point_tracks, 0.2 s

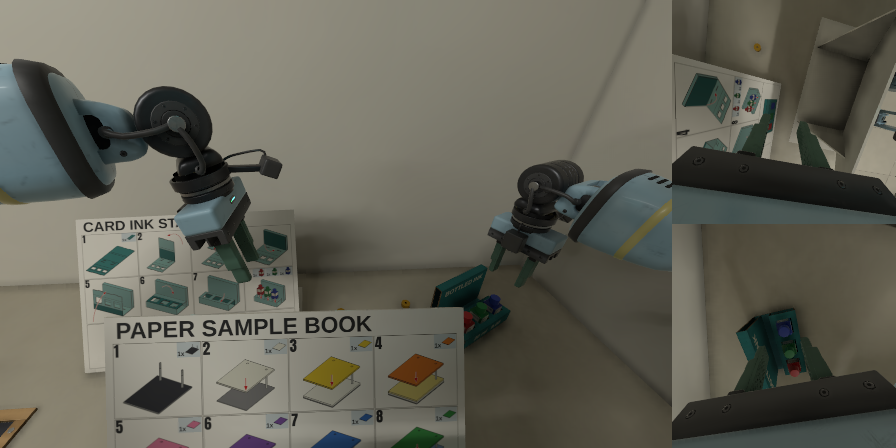R 370 106 541, 0 86 51, 49 45 -75, 46. L -138 61 386, 21 84 51, 5 51 -86, 38. Base. Head -3 30. Camera 504, 0 -86 -51
0: (528.1, 224.4, 0.480)
1: (491.6, 263.2, 0.566)
2: (522.1, 281.4, 0.517)
10: (209.7, 192.8, 0.325)
11: (240.2, 275.8, 0.361)
12: (250.2, 251.2, 0.411)
base: (0.000, 0.000, 0.000)
head: (-0.052, 0.530)

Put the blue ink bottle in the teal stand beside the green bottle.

0: (537.2, 203.7, 0.458)
1: (497.9, 247.5, 0.544)
2: (530.5, 264.8, 0.494)
10: (209.7, 192.8, 0.325)
11: (240.2, 275.7, 0.361)
12: (250.2, 251.2, 0.411)
